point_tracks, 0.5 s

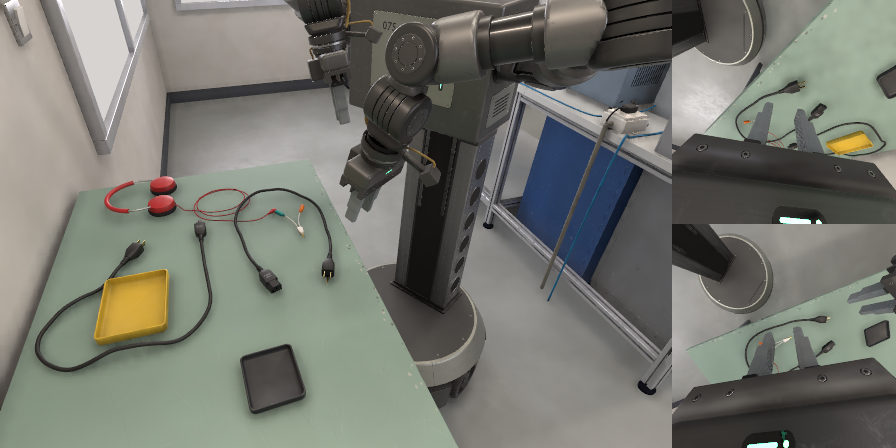R 13 -214 838, 20 86 46, 15 44 -89, 27. L 41 -27 748, -22 65 72, -65 46 -61, 32. Base. Camera 589, 0 -80 -59
0: (329.2, 50.4, 0.783)
1: (339.5, 111.9, 0.859)
2: (343.4, 117.0, 0.817)
10: (378.2, 155.4, 0.661)
11: (349.3, 214.3, 0.732)
12: (367.2, 201.5, 0.764)
base: (0.000, 0.000, 0.000)

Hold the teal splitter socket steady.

0: (285.6, 76.1, 0.854)
1: (314.6, 129.1, 0.907)
2: (302.6, 135.8, 0.873)
10: (341.3, 147.3, 0.732)
11: (318.3, 201.7, 0.803)
12: (335.4, 190.6, 0.834)
base: (0.000, 0.000, -0.001)
